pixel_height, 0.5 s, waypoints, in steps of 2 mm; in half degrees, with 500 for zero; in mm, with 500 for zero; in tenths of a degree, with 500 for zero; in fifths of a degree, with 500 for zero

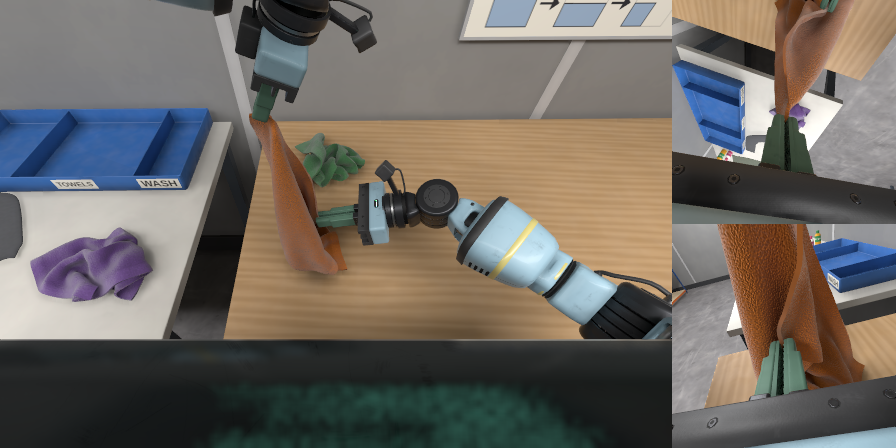R -24 471 380, -96 27 7, 6 -2 100, 3. L -98 236 379, -41 90 17, 1 19 -98, 2. Base. Head 0 52. Camera 1433, 0 79 62, 100 0 0

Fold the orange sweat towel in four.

R349198509501502462501 L241094608506502490499 B500500500
